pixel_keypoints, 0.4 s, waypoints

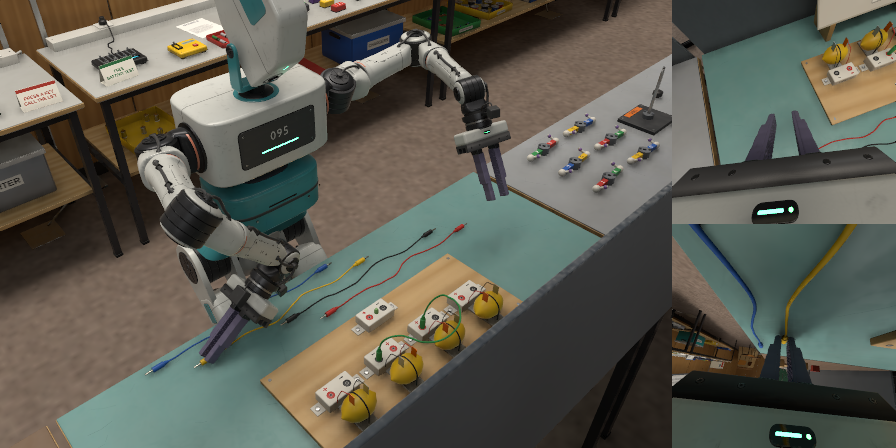R -270 277 1290, -59 80 -5, 66 46 -59, 11. L 394 -75 1487, 29 95 12, -88 31 -35, 30. Base. Camera 1035, -2 -78 -63

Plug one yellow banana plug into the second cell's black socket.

R407617490370682488376690493 L646382500 B500500500
